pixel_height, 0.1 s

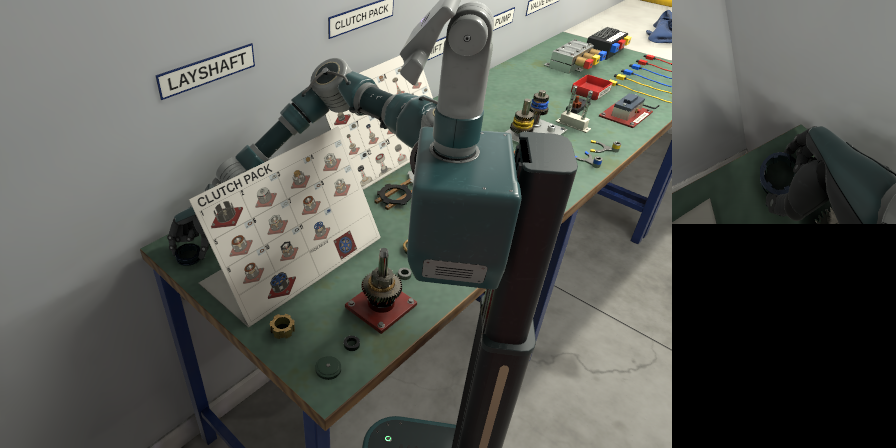R -372 911 1040, -10 88 -47, -98 0 20, 35, tips 15 12 124, 15 80 125, 6 44 70, -10 40 62, -21 40 56. Base. Camera 930, -1 62 78, 100 1 0

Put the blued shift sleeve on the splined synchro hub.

R185240055500500500486t501522497i502480497m500500497r500500497l500500498 B500500500
